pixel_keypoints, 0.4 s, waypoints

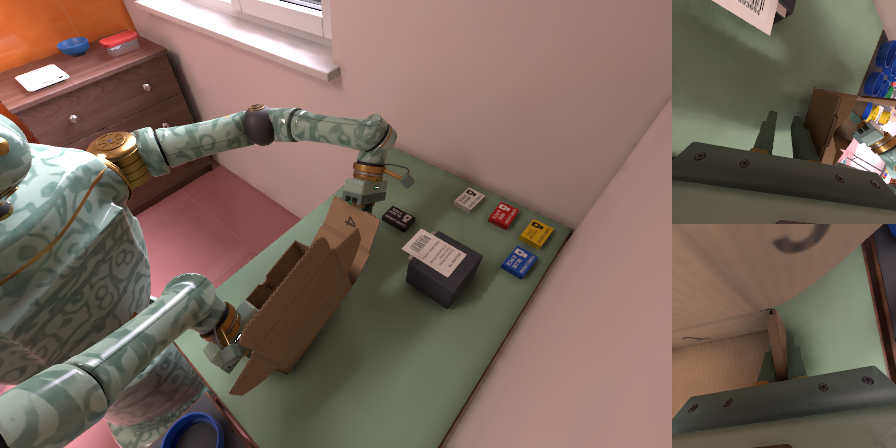R -122 262 662, 56 66 50, -59 74 -31, 9. L 52 19 767, -13 95 27, -56 15 -81, 22. Base. Camera 686, -6 -66 -75

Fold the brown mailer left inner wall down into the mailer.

R404636527443691510435706507 L508453431502536468516522468 B500500500
